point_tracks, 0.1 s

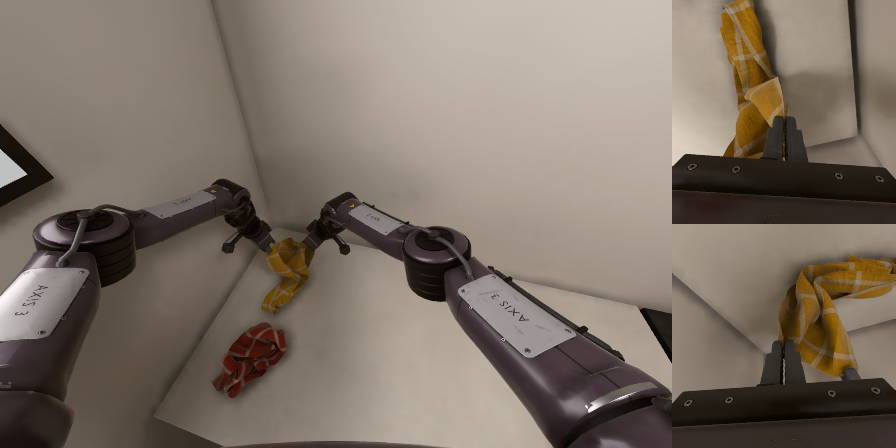R -88 68 842, -41 39 82, -58 59 -57, 2. L -234 87 826, 14 57 81, -76 -47 45, 2. Base. Head 0 46. Camera 1637, 0 -69 -72
0: (322.5, 229.9, 0.743)
1: (311.9, 240.5, 0.848)
2: (307.8, 244.6, 0.836)
10: (252.1, 229.5, 0.729)
11: (264.6, 246.8, 0.831)
12: (268.7, 250.2, 0.821)
base: (0.000, 0.000, 0.000)
head: (0.001, 0.799)

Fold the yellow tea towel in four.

0: (323.6, 228.0, 0.734)
1: (313.3, 239.6, 0.839)
2: (309.2, 243.9, 0.826)
10: (253.0, 227.2, 0.722)
11: (265.3, 245.3, 0.824)
12: (269.4, 249.0, 0.813)
head: (0.001, 0.800)
